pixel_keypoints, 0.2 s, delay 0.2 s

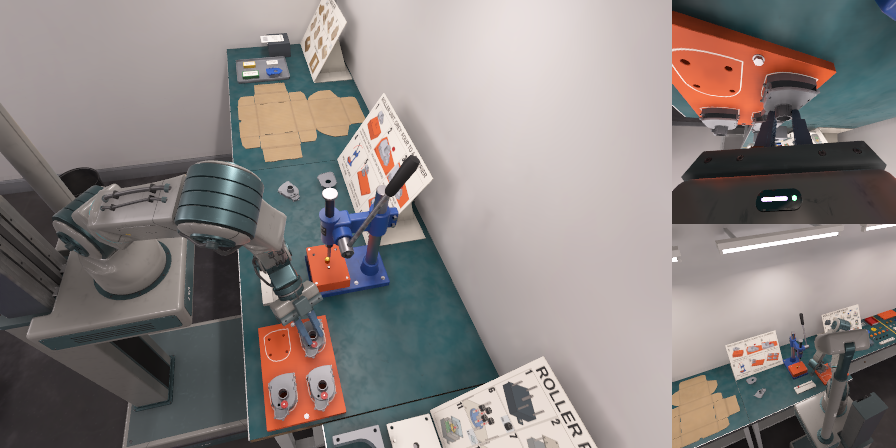R -55 269 857, 40 88 25, 79 -47 41, 22. Camera 888, 2 -64 -77

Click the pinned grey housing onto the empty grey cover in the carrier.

R455603499467675497485656503
